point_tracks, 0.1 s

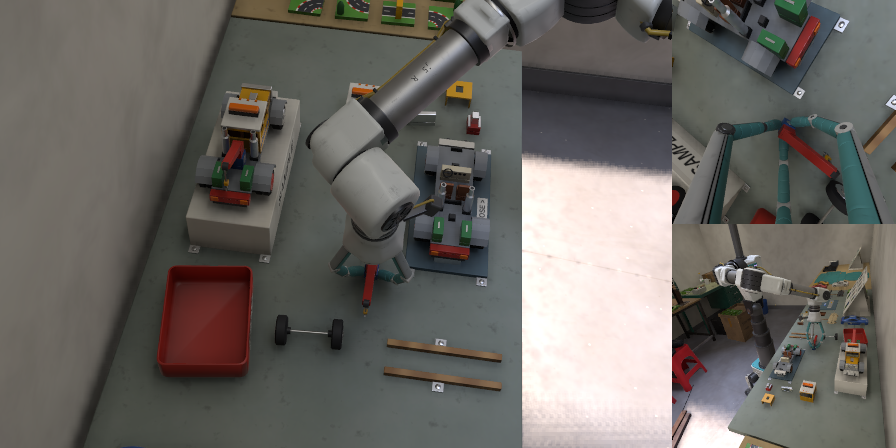R 52 61 1212, 2 33 94, -13 94 -32, 17, tips 0 -11 199, 16 9 199, -14 8 199. Camera 1016, 3 -61 -79
0: (372.5, 239.6, 1.099)
1: (372.1, 252.7, 1.218)
2: (369.1, 277.0, 1.206)
3: (0.000, -0.011, 0.199)
4: (0.016, 0.009, 0.199)
5: (-0.014, 0.008, 0.199)

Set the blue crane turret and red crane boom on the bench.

0: (372.7, 239.6, 1.100)
1: (372.2, 252.0, 1.220)
2: (369.0, 277.8, 1.207)
3: (0.000, -0.013, 0.199)
4: (0.016, 0.010, 0.199)
5: (-0.015, 0.009, 0.199)
